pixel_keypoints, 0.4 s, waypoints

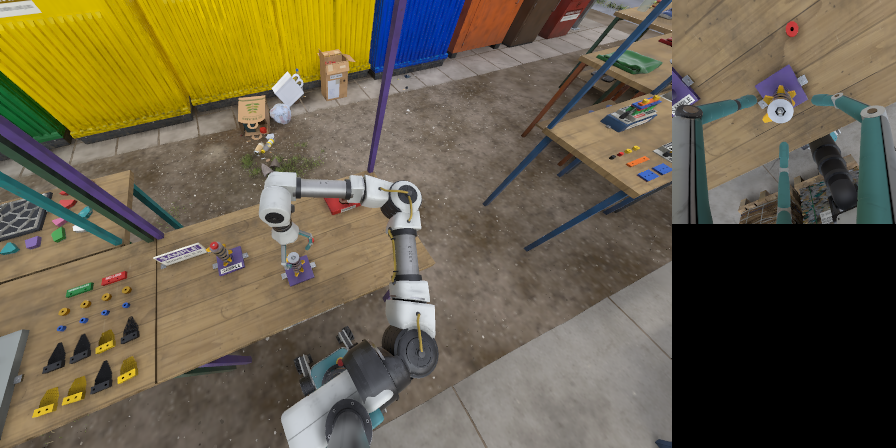R -157 106 828, 0 52 86, 78 53 -32, 88, tips 0 -50 200, 44 25 200, -43 25 199. Camera 953, 0 -52 -86

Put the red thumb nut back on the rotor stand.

R454504511451520502468535518t500514500i489493500m511493500
